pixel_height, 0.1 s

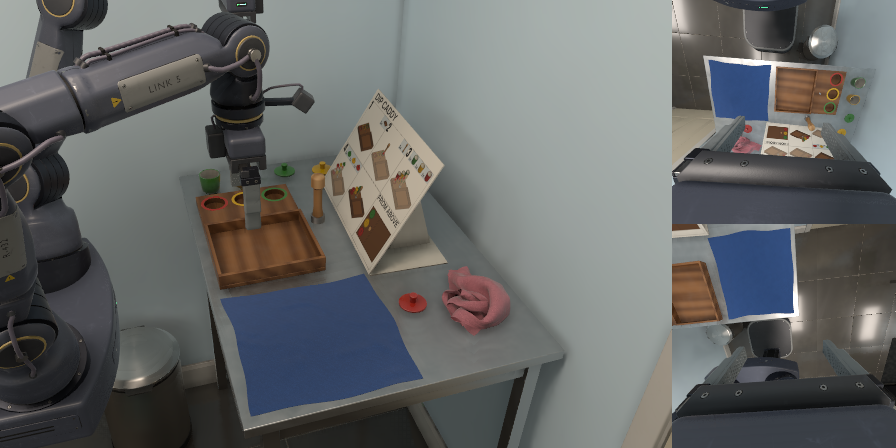R -121 486 781, 0 100 0, 30 0 -95, 110. L -167 402 1133, 0 100 0, -30 0 95, 110. Base. Camera 900, 1 56 83, 100 -2 0

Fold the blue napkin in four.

R244197414500500500500 L239055499500500500500 B507502494
